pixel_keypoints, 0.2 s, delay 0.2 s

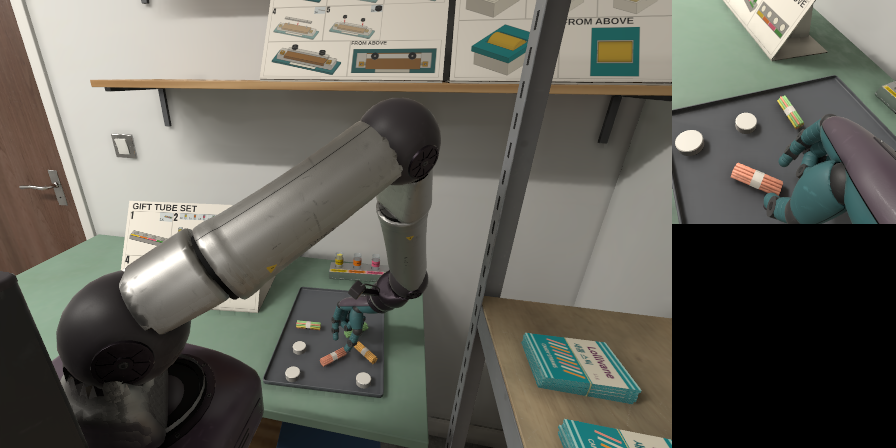R 14 270 787, -27 95 16, -55 -29 78, 18, tips 15 24 125, 15 70 126, 7 44 74, -10 40 66, -22 39 59. Base. Camera 612, 1 -92 -40

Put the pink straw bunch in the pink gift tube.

R518606508508682511501670504t501499500i500501500m500500500r500500500l501500499 B500500500
